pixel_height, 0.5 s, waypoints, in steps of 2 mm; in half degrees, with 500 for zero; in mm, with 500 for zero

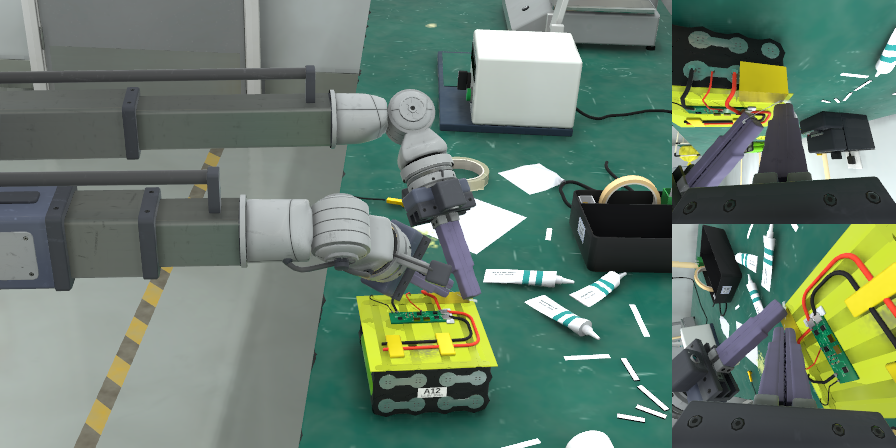R 141 674 1035, 54 64 55, -45 77 -46, 0. L 178 686 1047, 31 69 -65, 90 0 43, 0. Camera 1525, 1 49 87, 100 -1 0

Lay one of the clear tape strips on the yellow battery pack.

R437283427501500498499 L468287420500500500501
